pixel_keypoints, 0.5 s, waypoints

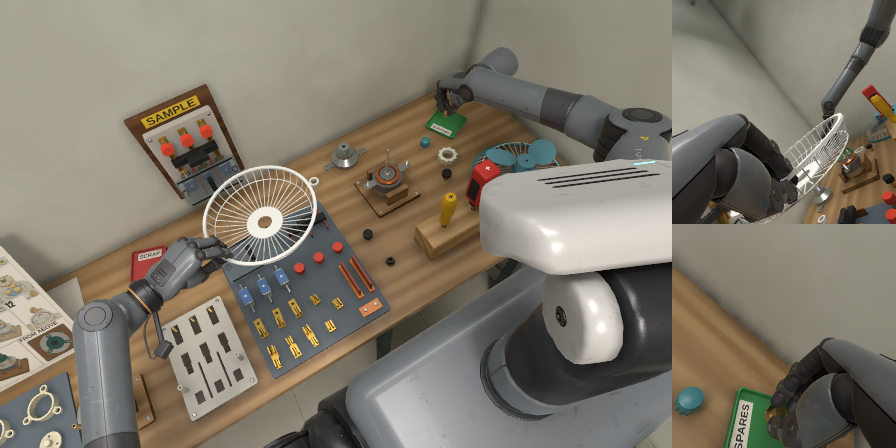R 303 -314 1137, 10 49 87, -55 -70 46, 6, tips 17 34 123, 24 58 125, 6 55 125, -13 41 58. L -215 63 793, 50 -12 86, -40 84 35, 0, tips 17 -42 123, 24 -54 124, 6 -51 124, -14 -43 57. Base. Camera 928, -9 -49 -87

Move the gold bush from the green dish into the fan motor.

R594281410591340420586336416t501511497i499494498m500494497r500501498 L334568500384556501388539498t509454468i497532478m501527480r500500500 B500500500
